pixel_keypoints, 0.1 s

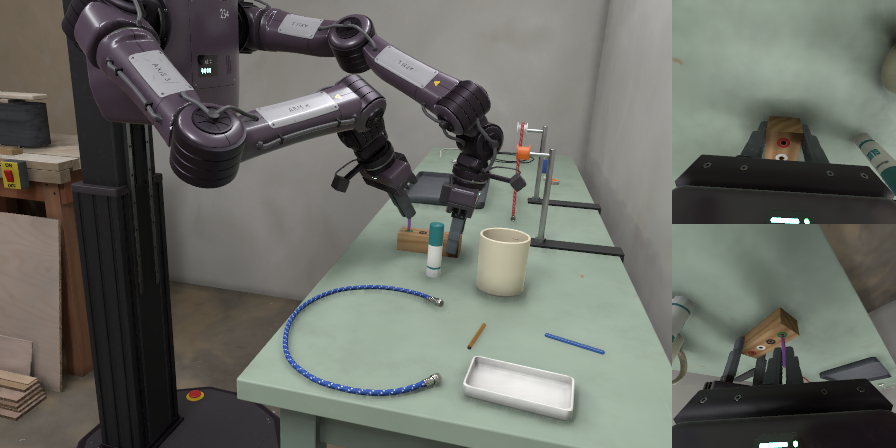R 139 -26 1126, 47 70 54, -52 -27 81, 5. L 230 37 1118, -16 93 35, -33 28 -90, 45. Base. Camera 391, 2 -95 -30

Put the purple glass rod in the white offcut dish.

R544407500572478502567474498 L630440500613533504618520496 B500500500
